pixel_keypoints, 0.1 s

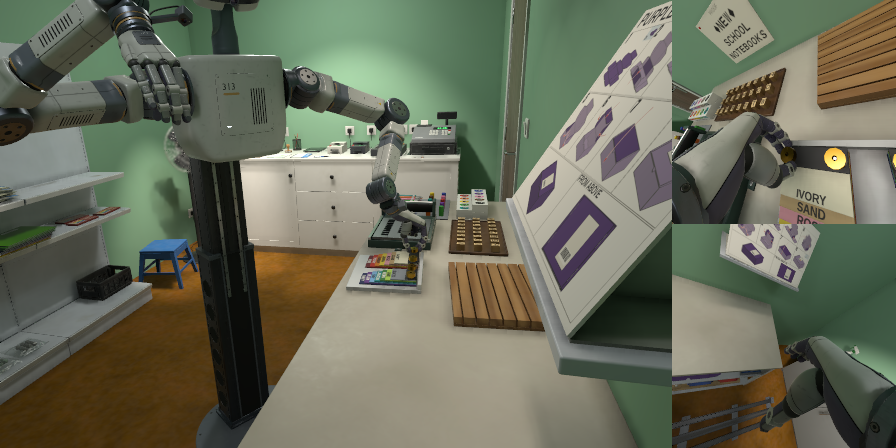R -281 -184 756, 5 95 29, 64 20 -74, 96, tips 15 -12 123, 21 106 124, 4 106 125, -13 107 122, -28 104 102. L 247 75 1429, 4 96 29, -94 14 -31, 18, tips 15 -30 124, 24 -64 125, 6 -62 125, -10 -40 60, -21 -40 54. Base. Camera 559, -5 -95 -29

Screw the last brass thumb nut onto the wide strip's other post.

R322222499 L577480499573533504580533493t501491497i499505498m500503498r500499498l500499498 B500500500
